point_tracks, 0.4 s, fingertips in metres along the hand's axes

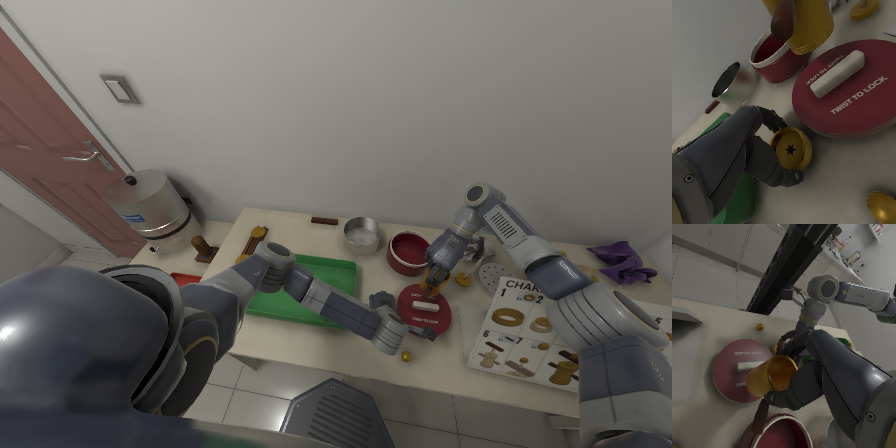R 295 143 643, 0 66 75, -70 54 -47, 54, tips 16 9 125, 23 78 125, 6 79 125, -10 43 56, -22 42 50. L 153 293 720, 1 66 75, -19 74 -64, 67, tips 16 -4 125, 23 -86 126, 6 -85 125, -11 -43 56, -22 -42 51. Base. Head 20 49. Camera 760, 0 -66 -75
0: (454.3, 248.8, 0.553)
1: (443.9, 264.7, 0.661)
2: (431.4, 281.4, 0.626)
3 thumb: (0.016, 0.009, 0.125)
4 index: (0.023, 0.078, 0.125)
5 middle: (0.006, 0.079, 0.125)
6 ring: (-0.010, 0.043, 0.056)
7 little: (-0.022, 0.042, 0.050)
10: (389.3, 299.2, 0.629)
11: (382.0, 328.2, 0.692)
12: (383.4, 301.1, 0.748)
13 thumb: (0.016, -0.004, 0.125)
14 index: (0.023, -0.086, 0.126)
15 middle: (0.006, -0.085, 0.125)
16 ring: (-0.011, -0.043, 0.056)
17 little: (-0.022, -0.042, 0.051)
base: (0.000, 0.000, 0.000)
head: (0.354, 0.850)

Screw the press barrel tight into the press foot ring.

0: (454.5, 248.6, 0.552)
1: (442.9, 266.1, 0.656)
2: (432.8, 279.5, 0.628)
3 thumb: (0.018, 0.039, 0.120)
4 index: (0.021, 0.061, 0.122)
5 middle: (0.006, 0.064, 0.121)
7 little: (-0.021, 0.042, 0.051)
10: (388.6, 300.4, 0.636)
11: (381.6, 326.6, 0.703)
12: (382.7, 304.2, 0.749)
13 thumb: (0.017, -0.034, 0.122)
14 index: (0.022, -0.071, 0.125)
15 middle: (0.006, -0.070, 0.122)
16 ring: (-0.010, -0.043, 0.056)
